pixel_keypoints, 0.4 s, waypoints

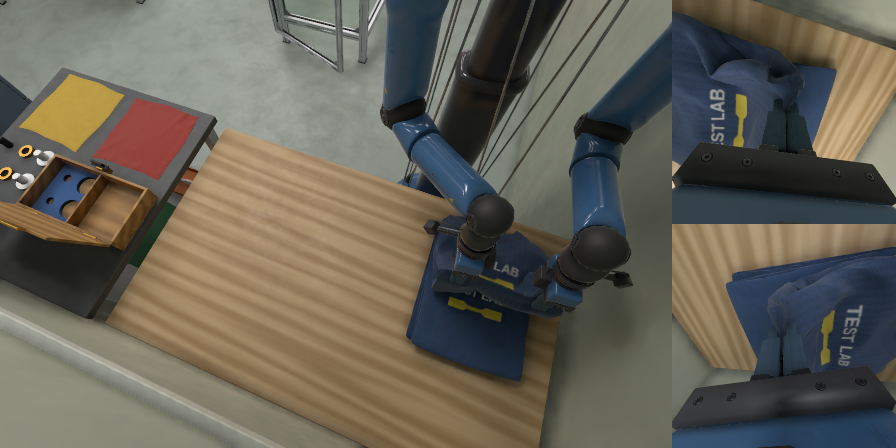R 275 116 779, 4 58 81, 34 -77 54, 7. L 445 169 750, 5 58 81, -34 78 -53, 6. Base. Camera 1759, -4 -37 -93

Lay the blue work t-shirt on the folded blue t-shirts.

R611642541600655560603642548 L701689543678696561679683550 B500500500
